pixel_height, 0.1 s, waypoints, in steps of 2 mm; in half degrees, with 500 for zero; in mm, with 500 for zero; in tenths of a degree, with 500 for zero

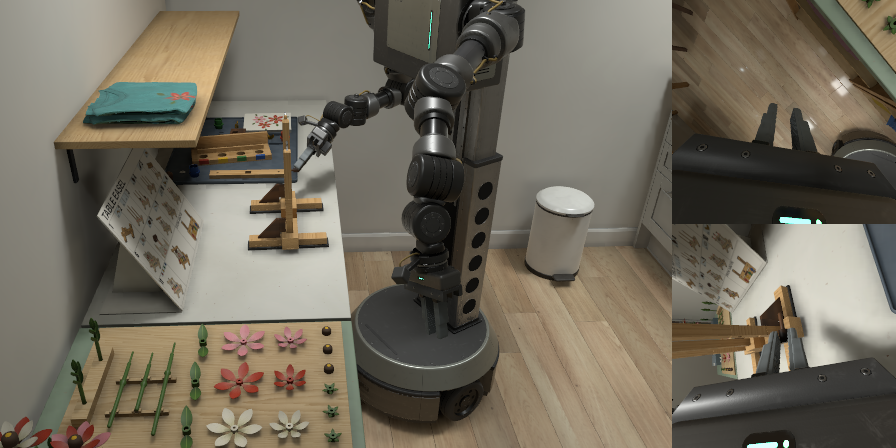R -108 847 1783, -58 57 -58, -5 69 72, 12. L 192 778 938, 13 95 -29, -53 32 79, 20. Base. Camera 1734, 0 51 86, 100 -1 0

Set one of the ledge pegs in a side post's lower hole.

R310174443489498499494 L435328478500499500500 B500500500
